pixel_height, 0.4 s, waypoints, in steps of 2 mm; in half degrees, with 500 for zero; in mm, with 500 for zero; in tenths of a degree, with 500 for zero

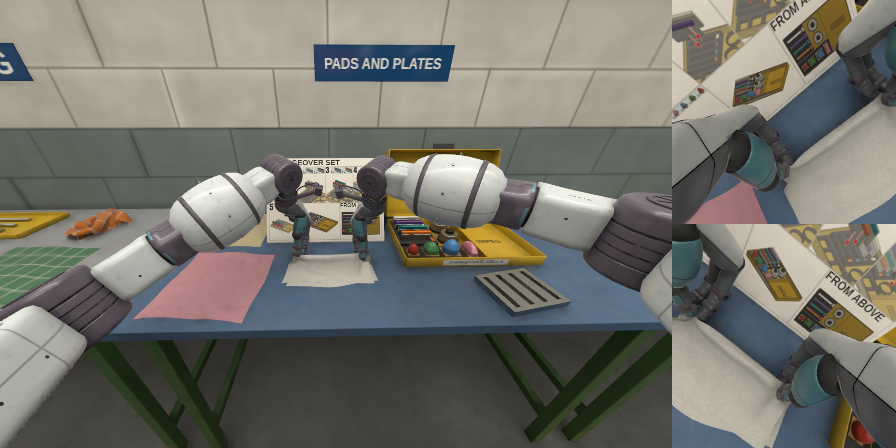R 80 414 562, 4 92 -40, -10 40 91, 0, tips 22 56 153, 29 73 156, 6 68 155. L -115 412 574, -4 92 -40, -10 -40 -91, 0, tips 20 -57 150, 30 -69 154, 6 -63 151. Base. Camera 1300, 0 48 88, 100 0 0

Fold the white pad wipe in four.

R361252441497500500500t503527488i500478491m501490496 L299249442498500501500t505484493i499517493m501502499 B500500500
